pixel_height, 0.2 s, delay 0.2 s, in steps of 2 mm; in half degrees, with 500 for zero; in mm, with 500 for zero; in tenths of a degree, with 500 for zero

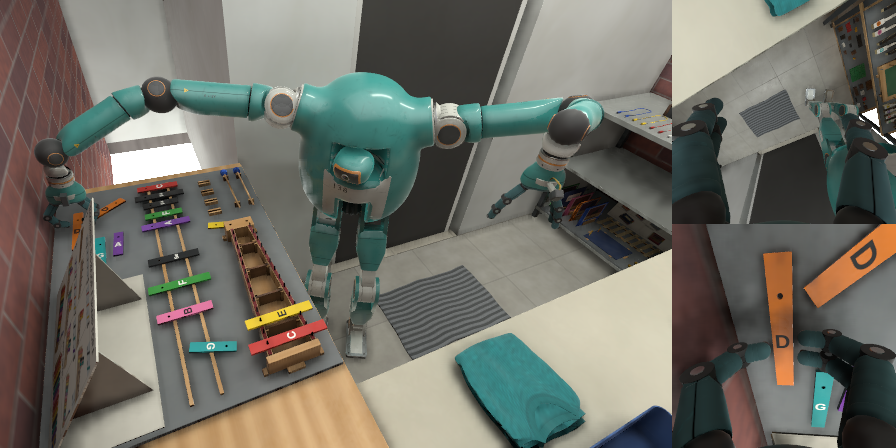R -684 792 856, -7 100 -4, 90 8 42, 26, tips 0 -22 130, 12 21 131, -12 21 131. L 493 566 730, 0 100 0, -100 0 9, 126, tips 0 75 145, 12 -74 147, -12 -74 147. Base. Camera 1646, 5 65 76, 100 -8 0

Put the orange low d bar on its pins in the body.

R077230418499500500500t500500500i500500500m500500500 L523216540500500500500 B500500500
